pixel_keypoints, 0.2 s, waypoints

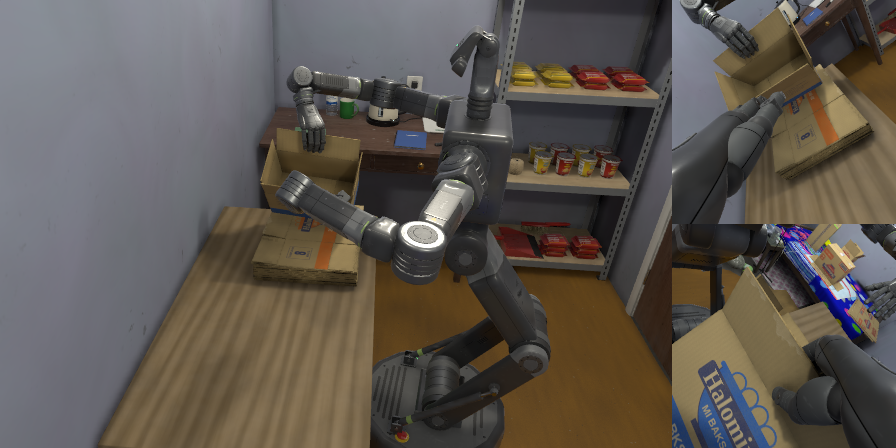R -66 -249 1802, -2 86 51, 40 47 -79, 0, tips 18 50 122, 21 66 124, 4 55 125, -12 55 120, -27 61 109. L -72 11 1401, -3 76 65, -3 65 -76, 30, tips 56 -104 74, 27 -144 97, 4 -153 102, -18 -145 98, -39 -120 89. Base. Camera 1042, 3 -86 -51

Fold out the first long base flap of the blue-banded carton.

R479332498478383498480386498t493528482i500490497m501476483r500499500l500500500 L471449498470516498472496498t500500500i500500500m500500499r500500500l500498497 B510475491
